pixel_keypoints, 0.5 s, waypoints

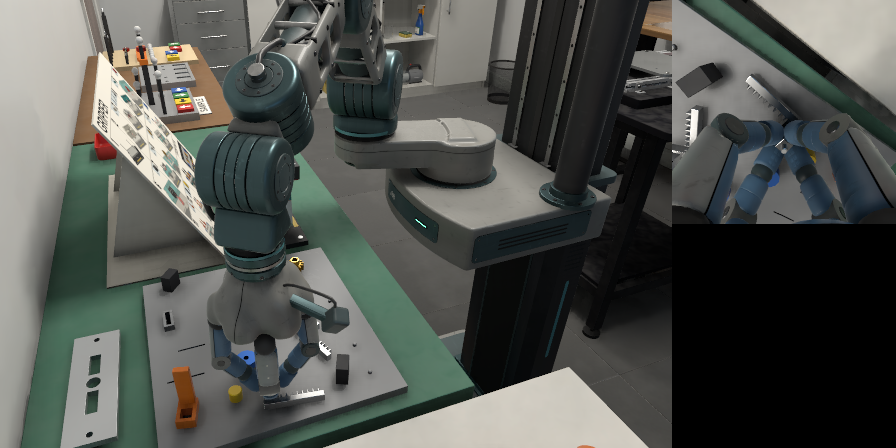R -78 176 602, 1 85 53, -98 10 -15, 8, tips 0 -14 158, 13 0 158, 0 14 158, -13 0 158. Base. Camera 1359, -1 -85 -53

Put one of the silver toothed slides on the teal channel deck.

R423593490440713490423717492t500523486i469500477m500470478r532500477 B500500500
